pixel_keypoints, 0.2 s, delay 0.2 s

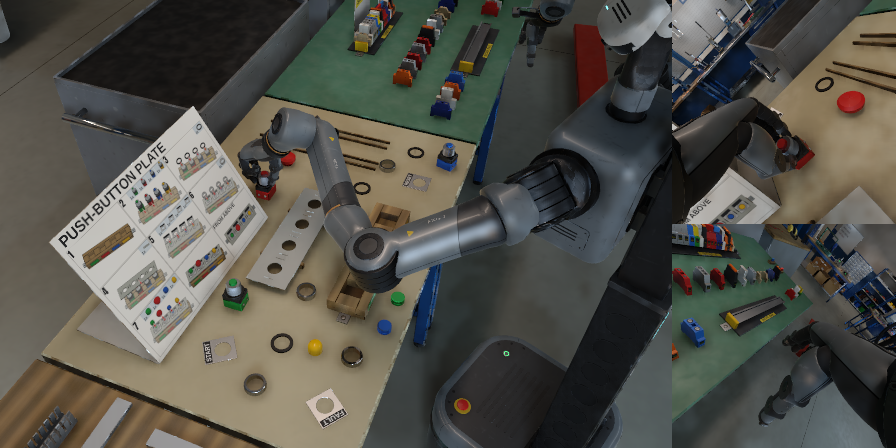R 511 -461 1651, 0 71 71, 12 -70 70, 96, tips 17 -13 122, 29 106 123, 6 107 125, -18 107 121. L -167 -107 1437, 0 70 71, 84 38 -38, 24, tips 17 -26 123, 25 -66 124, 6 -66 125, -13 -41 60. Base. Camera 991, 0 -71 -71

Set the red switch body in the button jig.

R700176500 L423365499432431501422424497t502478493i499510497m500514494r500499498 B500500500
